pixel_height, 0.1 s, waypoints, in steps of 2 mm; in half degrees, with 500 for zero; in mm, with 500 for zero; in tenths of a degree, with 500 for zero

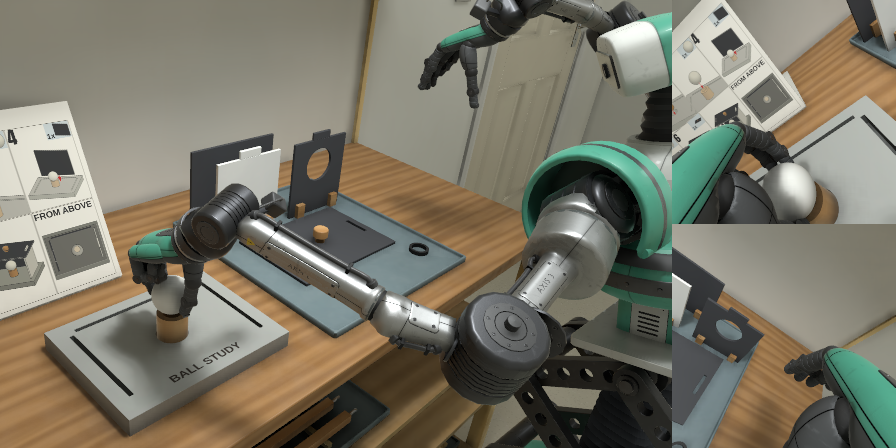R 246 297 1127, 0 100 0, -68 0 74, 96, tips 15 -12 123, 21 106 124, 4 106 125, -13 107 122, -28 104 102. L -170 520 719, -9 99 6, 76 11 -65, 47, tips 15 -13 124, 24 -75 125, 6 -75 125, -10 -42 56, -22 -42 51. Base. Camera 1395, 6 47 88, 99 -12 0

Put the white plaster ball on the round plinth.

R448091549 L169297435500501500486t501478496i499511498m500510497r500501501l501501500 B500500500
